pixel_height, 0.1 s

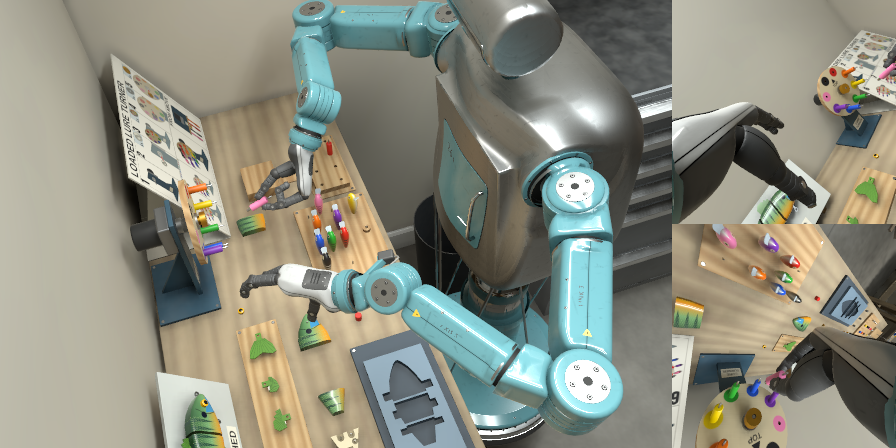R -218 983 853, -88 38 -28, 47 67 -57, 1, tips 16 35 124, 16 58 125, 7 44 63. L -161 918 575, -50 86 10, 83 51 -20, 96, tips 15 12 123, 21 -106 124, 4 -106 125. Base. Camera 1182, -6 78 62, 100 8 0

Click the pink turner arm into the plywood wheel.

R250213213491500522499t501512496i502488496m500500500 L280301264500500500500
